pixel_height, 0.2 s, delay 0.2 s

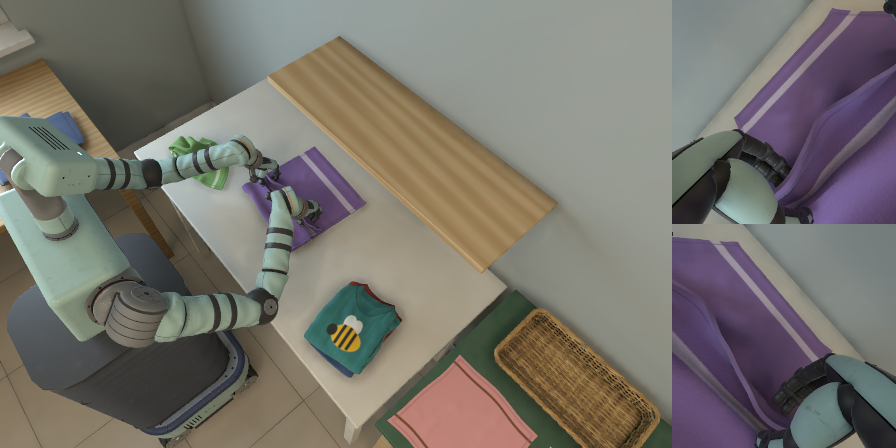R -85 1238 752, -10 99 -8, 77 13 62, 26, tips 13 19 105, 18 58 105, 4 58 106. L -216 1238 904, -14 98 -11, -77 -17 -62, 28, tips 13 -19 104, 17 -60 105, 4 -58 105. Base. Camera 1276, 0 86 51, 100 0 0

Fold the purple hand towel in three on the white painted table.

R311222046497500503494t500502500i500499500m500499499 L265173046495500507493t500498500i500501501m500500501
